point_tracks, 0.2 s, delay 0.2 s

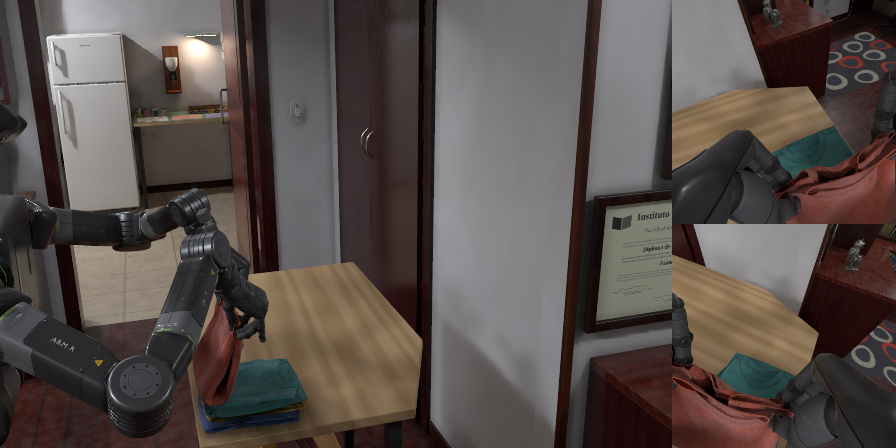R -194 205 1412, -29 78 55, 94 11 33, 0, tips 16 35 125, 22 50 126, 2 47 125, -12 47 121, -28 88 110. L -234 167 1541, -8 99 -13, -94 -11 -32, 2, tips 16 -29 124, 20 -46 124, 4 -46 125, -12 -47 121, -28 -58 109. Base. Camera 834, -3 -95 -30
0: (251.8, 280.8, 1.346)
1: (233.7, 324.4, 1.409)
2: (243.5, 325.1, 1.415)
3: (0.016, 0.035, 0.125)
4: (0.022, 0.050, 0.126)
5: (0.002, 0.047, 0.125)
6: (-0.012, 0.047, 0.121)
7: (-0.028, 0.088, 0.110)
10: (233.6, 244.9, 1.557)
11: (223.3, 298.7, 1.538)
12: (233.4, 299.5, 1.545)
13: (0.016, -0.029, 0.124)
14: (0.020, -0.046, 0.124)
15: (0.004, -0.046, 0.125)
16: (-0.012, -0.047, 0.121)
17: (-0.028, -0.058, 0.109)
base: (0.000, 0.000, 0.000)

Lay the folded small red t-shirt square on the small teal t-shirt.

0: (272.4, 288.8, 1.362)
1: (247.6, 330.2, 1.421)
2: (257.0, 331.9, 1.428)
3: (0.021, 0.076, 0.103)
4: (0.018, 0.025, 0.113)
5: (0.006, 0.037, 0.119)
10: (251.7, 251.8, 1.574)
11: (236.7, 304.0, 1.551)
12: (245.4, 305.7, 1.558)
13: (0.017, -0.047, 0.118)
14: (0.020, -0.037, 0.120)
15: (0.004, -0.041, 0.123)
17: (-0.028, -0.058, 0.108)
